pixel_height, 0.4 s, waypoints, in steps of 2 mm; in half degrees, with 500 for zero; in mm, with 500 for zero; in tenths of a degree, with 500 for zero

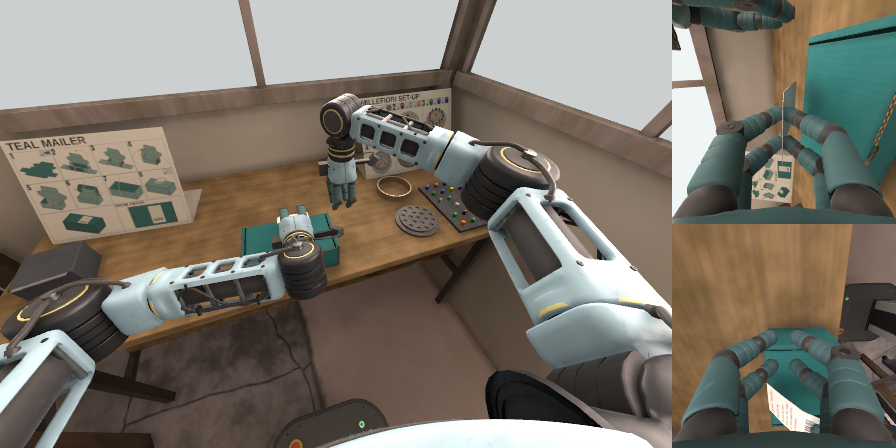R 12 395 460, 0 100 0, 25 0 -97, 11, tips 19 -14 131, 19 14 131, -19 14 131, -19 -14 131. L -100 383 377, -23 41 88, 10 91 -40, 0, tips 18 5 130, 19 -7 131, -19 -7 130, -19 4 130. Base. Camera 1351, 0 73 69, 100 0 0

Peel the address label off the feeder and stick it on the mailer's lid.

R339200478500500500499t500500500i500500500m500500501r500500499 L294223478500500500501t500494497i500514493m500514493r500488494 B500500500
